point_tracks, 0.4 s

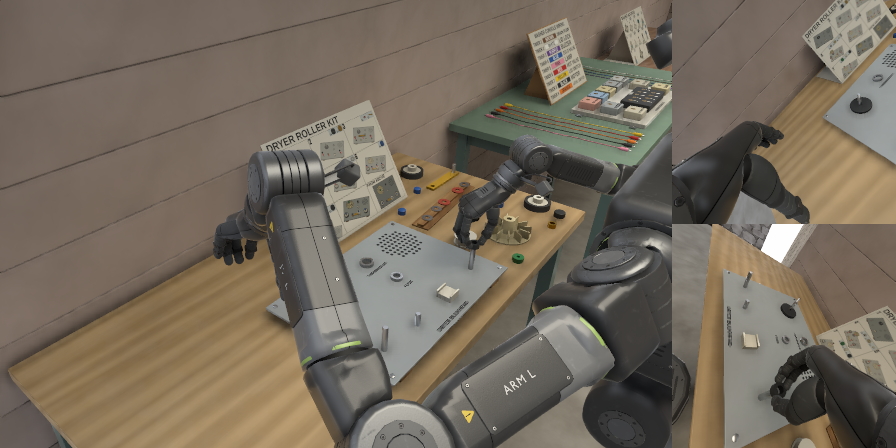R 311 38 1222, 0 85 53, -98 10 -17, 15, tips 16 31 124, 24 62 125, 6 59 125, -10 43 56, -22 42 51. L -103 70 784, 1 85 53, 58 42 -69, 96, tips 15 12 123, 21 -106 124, 4 -106 125, -13 -107 122, -28 -104 102. Base. Camera 774, -1 -85 -52
0: (481.2, 192.8, 1.159)
1: (480.7, 239.0, 1.225)
2: (466.1, 240.6, 1.219)
3: (0.016, 0.031, 0.124)
4: (0.024, 0.062, 0.125)
5: (0.006, 0.059, 0.125)
6: (-0.010, 0.043, 0.056)
7: (-0.022, 0.042, 0.051)
10: (256.4, 198.5, 0.720)
11: (284.4, 292.0, 0.743)
12: (244.7, 252.8, 0.824)
13: (0.015, 0.012, 0.123)
14: (0.021, -0.106, 0.124)
15: (0.004, -0.106, 0.125)
16: (-0.013, -0.107, 0.122)
17: (-0.028, -0.104, 0.102)
base: (0.000, 0.000, 0.000)

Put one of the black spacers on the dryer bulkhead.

0: (480.5, 196.2, 1.163)
1: (476.9, 242.3, 1.228)
2: (468.4, 243.2, 1.225)
3: (0.017, 0.047, 0.119)
4: (0.022, 0.052, 0.122)
5: (0.005, 0.051, 0.121)
7: (-0.021, 0.041, 0.051)
10: (256.4, 198.6, 0.720)
11: (284.4, 292.1, 0.743)
12: (244.7, 252.9, 0.824)
